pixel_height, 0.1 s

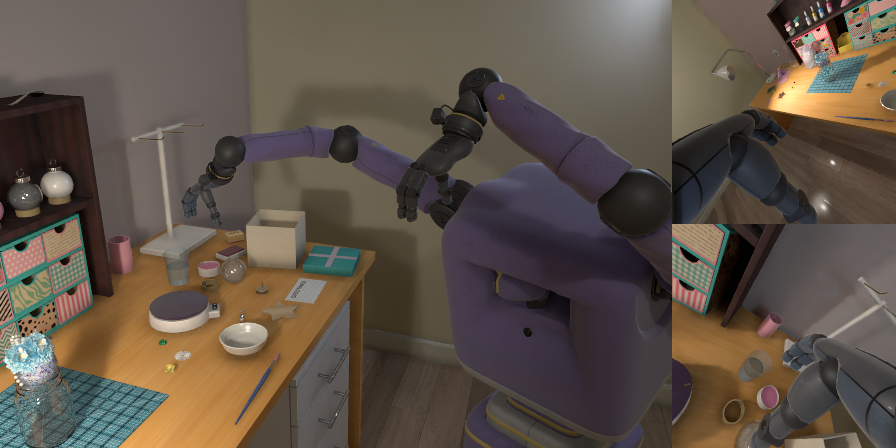R -327 480 1313, 1 100 0, -79 1 61, 83, tips 17 -11 104, 26 92 107, 7 92 107. L 152 296 872, 0 100 1, 74 -1 68, 83, tips 17 11 104, 26 -92 107, 7 -92 107. Camera 682, 0 36 93, 100 0 0

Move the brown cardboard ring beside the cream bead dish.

R203223183500500500500 L426214367500500500500
